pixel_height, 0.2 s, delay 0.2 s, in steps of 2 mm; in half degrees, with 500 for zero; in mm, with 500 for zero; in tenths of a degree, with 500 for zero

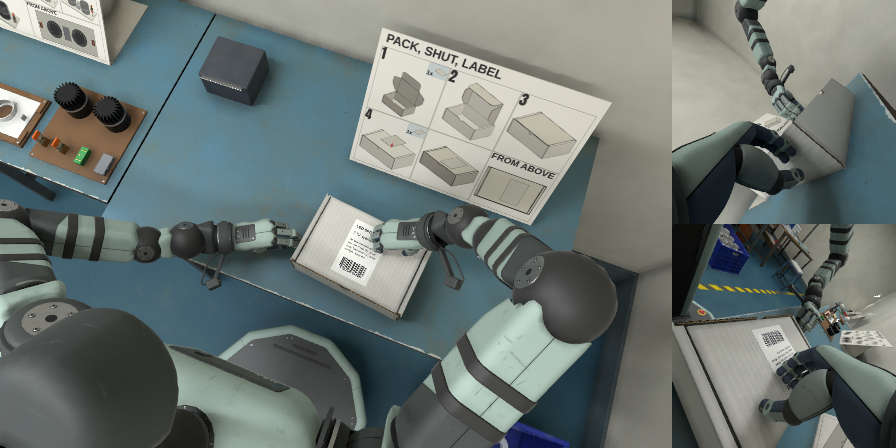R 105 885 227, -1 100 1, -98 -1 18, 35, tips 14 15 104, 18 63 105, 3 62 105, -10 64 103. L -100 927 251, 67 74 8, -73 68 -9, 16, tips 12 -25 105, 20 -53 105, 5 -54 105, -8 -34 55. Base. Camera 1777, -1 95 30, 100 1 0

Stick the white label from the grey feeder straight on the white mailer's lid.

R402243444500489499504t497498500i500500500m501503500r500500500 L298247425500489500501t500500500i500498501m500500500r500500500 B500500500
